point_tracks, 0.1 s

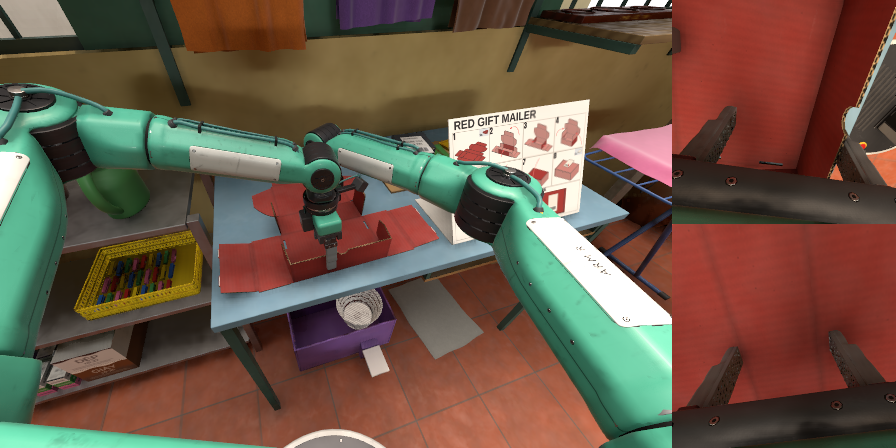R -27 -37 754, 0 72 70, -33 -66 68, 84. L -26 55 611, 2 75 66, 33 62 -71, 89. Base. Head 4 44. Camera 513, 0 -72 -70
0: (324.2, 174.1, 0.670)
1: (331.1, 222.1, 0.719)
2: (320.0, 198.9, 0.789)
10: (320.7, 205.8, 0.532)
11: (331.1, 264.6, 0.573)
12: (316.8, 231.7, 0.650)
base: (0.000, 0.000, 0.000)
head: (0.072, 0.768)

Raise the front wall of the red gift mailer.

0: (324.3, 178.6, 0.678)
1: (331.4, 226.1, 0.725)
2: (319.9, 202.4, 0.798)
10: (320.4, 213.2, 0.551)
11: (330.5, 269.4, 0.593)
12: (316.6, 237.2, 0.669)
